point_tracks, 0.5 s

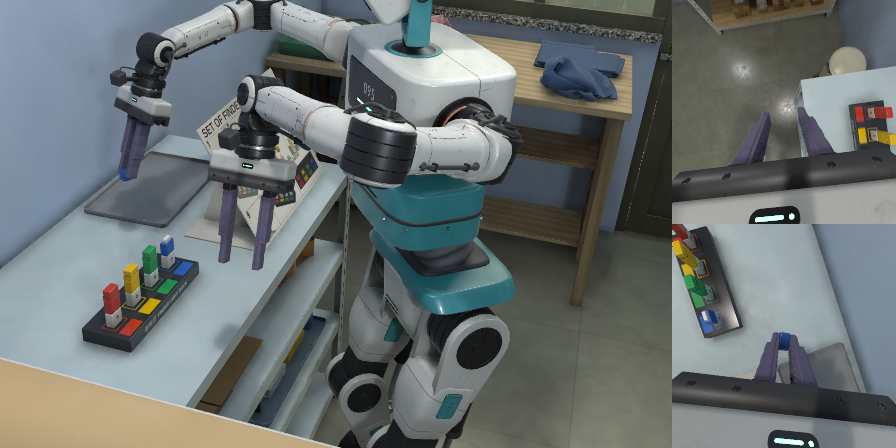R -437 -113 1730, -28 92 26, -72 -38 58, 16. L -151 55 1313, -15 97 18, -95 -19 23, 46. Base. Camera 962, 4 -86 -50
0: (139.8, 114.7, 1.699)
1: (132.1, 172.3, 1.719)
2: (122.4, 166.4, 1.740)
10: (249.8, 183.5, 1.291)
11: (221.3, 253.2, 1.321)
12: (259.5, 261.3, 1.305)
base: (0.000, 0.000, 0.000)

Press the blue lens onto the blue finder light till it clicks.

0: (162.9, 138.8, 1.615)
1: (161.2, 199.7, 1.634)
2: (149.2, 196.7, 1.642)
10: (249.8, 183.7, 1.291)
11: (221.3, 253.4, 1.321)
12: (259.5, 261.5, 1.305)
